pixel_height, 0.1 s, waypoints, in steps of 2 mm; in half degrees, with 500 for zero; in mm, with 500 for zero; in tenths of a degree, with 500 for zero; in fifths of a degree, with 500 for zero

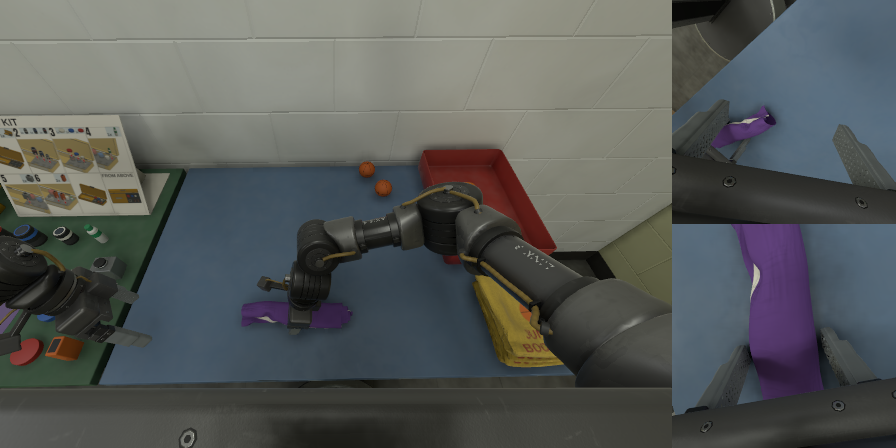R -105 694 218, -26 97 -1, -3 0 100, 72. L -378 523 158, 31 95 1, -63 20 75, 105. Base. Head 0 54. Camera 1510, 0 81 58, 100 0 0

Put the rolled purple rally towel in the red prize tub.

R293313408500501500466 L135317493 B500500500 E500500
